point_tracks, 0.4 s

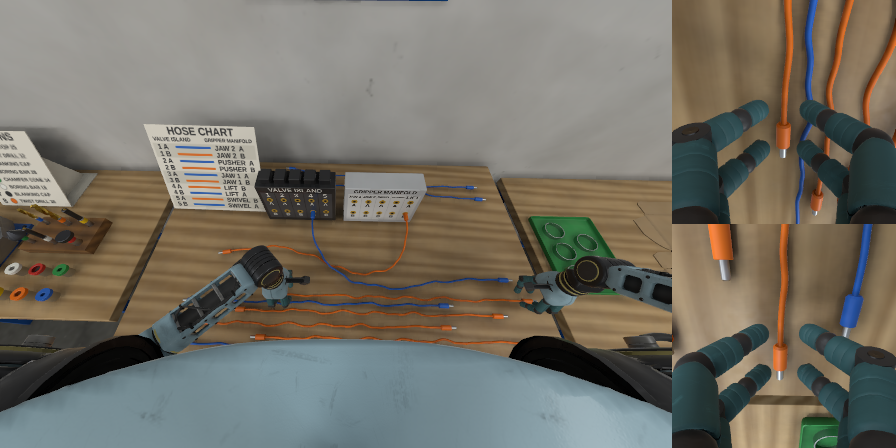R 565 215 660, 0 51 86, 0 -86 51, 22, tips 19 -19 131, 19 19 131, -19 19 131, -19 -19 131. L -157 201 669, 1 50 86, -1 86 -50, 23, tips 19 19 131, 19 -19 131, -19 -19 131, -19 19 131. Base. Head 0 60. Camera 1575, 0 -51 -86
0: (562.1, 284.9, 0.557)
1: (529.9, 303.4, 0.650)
2: (523.7, 288.8, 0.671)
3: (0.019, -0.019, 0.131)
4: (0.019, 0.019, 0.131)
5: (-0.019, 0.019, 0.131)
6: (-0.019, -0.019, 0.131)
10: (272.5, 278.6, 0.565)
11: (281.4, 297.5, 0.658)
12: (283.3, 283.0, 0.680)
13: (0.019, 0.019, 0.131)
14: (0.019, -0.019, 0.131)
15: (-0.019, -0.019, 0.131)
16: (-0.019, 0.019, 0.131)
base: (0.000, 0.000, 0.000)
head: (0.002, 1.039)

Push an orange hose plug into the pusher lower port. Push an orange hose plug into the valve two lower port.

0: (551.8, 289.8, 0.584)
1: (522.1, 307.1, 0.676)
2: (516.7, 292.7, 0.698)
4: (0.019, 0.020, 0.131)
10: (275.1, 278.3, 0.591)
11: (283.0, 296.7, 0.684)
12: (285.2, 282.8, 0.705)
14: (0.019, -0.020, 0.131)
15: (-0.019, -0.020, 0.131)
